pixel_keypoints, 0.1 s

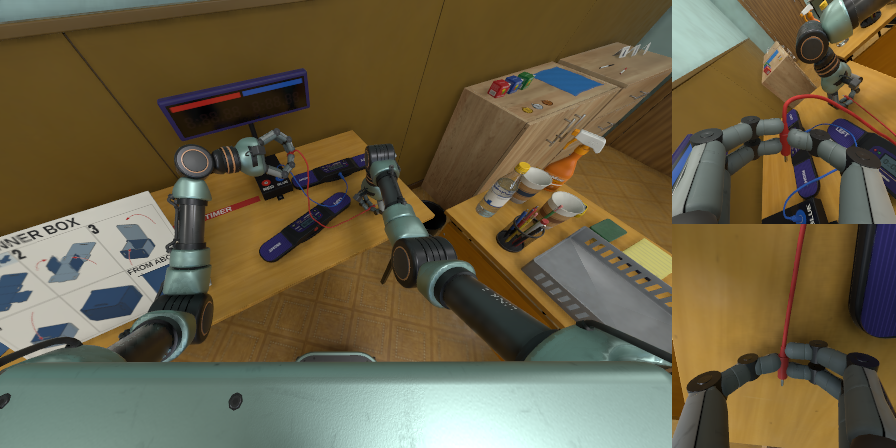R 124 -53 813, 2 56 83, -66 -62 43, 4, tips 0 -11 128, 12 9 130, -12 9 131. L -114 -192 600, 79 -28 54, 19 96 22, 3, tips 0 12 129, 12 -9 130, -12 -9 131. Base. Head 0 55. Camera 650, 0 -57 -82

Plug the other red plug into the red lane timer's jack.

R538437475533474480530472474t500511494i500490495m500489494 L407416581447403575444395580t500489493i500510495m500511494 B500500500
